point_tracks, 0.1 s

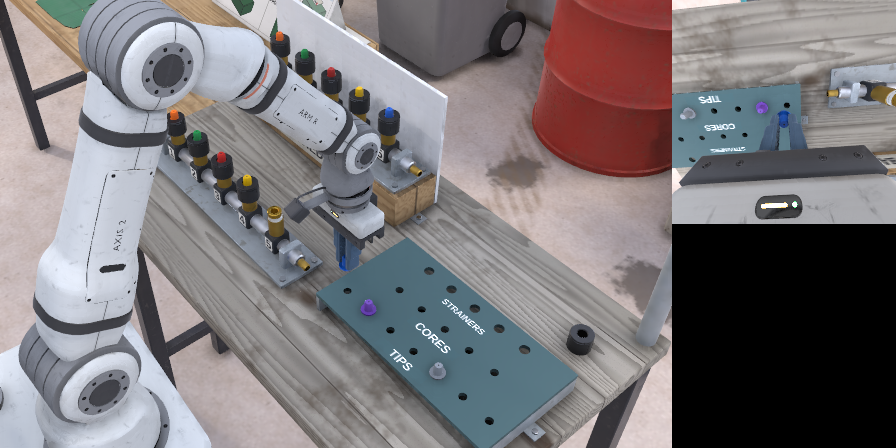R 18 51 1268, 1 72 70, -63 -54 56, 12. Base. Camera 1048, -1 -72 -70
0: (346.8, 198.6, 1.184)
1: (353.3, 262.3, 1.259)
2: (339.7, 250.5, 1.277)
base: (0.000, 0.000, 0.000)

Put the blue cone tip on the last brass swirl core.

0: (323.3, 173.6, 1.201)
1: (328.2, 235.6, 1.279)
2: (320.0, 228.4, 1.291)
